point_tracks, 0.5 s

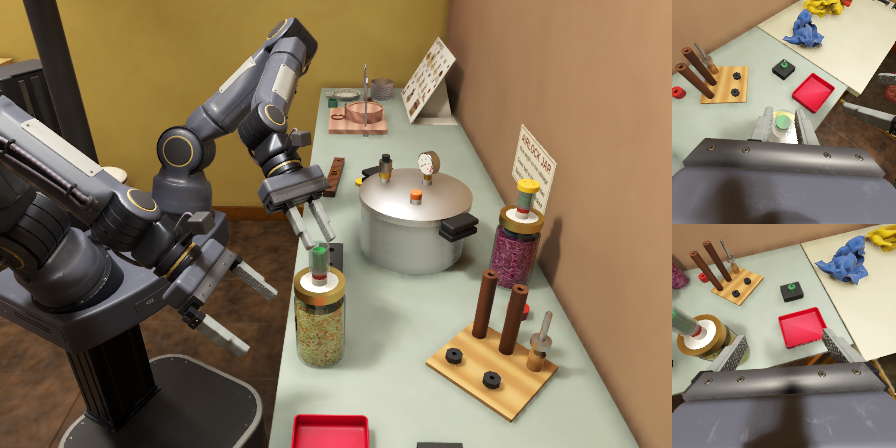R -118 136 730, 75 64 19, -22 50 -84, 110. L -30 24 850, 45 87 -20, -81 30 -51, 31. Base. Camera 723, 0 -86 -52
0: (186.6, 265.5, 0.707)
1: (268.0, 289.5, 0.784)
2: (236.1, 349.1, 0.675)
10: (286.8, 176.2, 0.874)
11: (304.8, 241.8, 0.837)
12: (329.7, 232.3, 0.863)
base: (0.000, 0.000, 0.000)

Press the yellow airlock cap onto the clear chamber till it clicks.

10: (276.0, 153.7, 0.884)
11: (293.4, 220.3, 0.844)
12: (331.4, 201.1, 0.895)
